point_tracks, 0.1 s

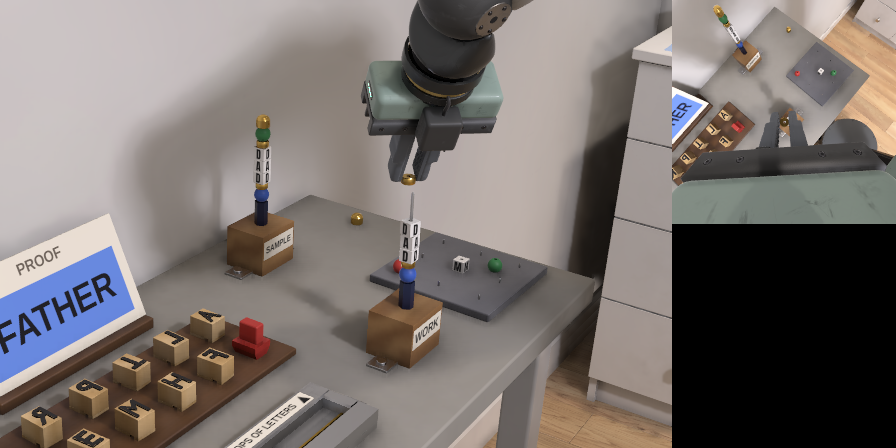R 68 -54 1045, -15 57 81, 98 -4 20, 13. Camera 572, 5 -91 -41
0: (436.5, 77.9, 0.948)
1: (391.1, 165.1, 1.042)
2: (425.1, 164.2, 1.048)

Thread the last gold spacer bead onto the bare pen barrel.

0: (449.4, 84.3, 0.940)
1: (404.3, 171.7, 1.034)
2: (435.6, 170.8, 1.040)
